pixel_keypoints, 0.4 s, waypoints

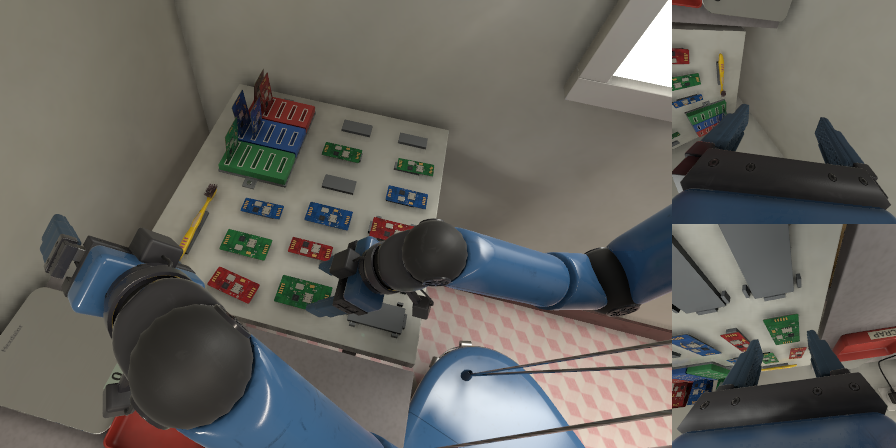R -19 101 651, -60 30 74, -24 81 -53, 63. L -232 25 428, -63 -29 72, -63 -34 -69, 94. Base. Camera 653, 6 -54 -84

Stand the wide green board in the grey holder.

R523579548482569540469638543 L310607500 B500500500
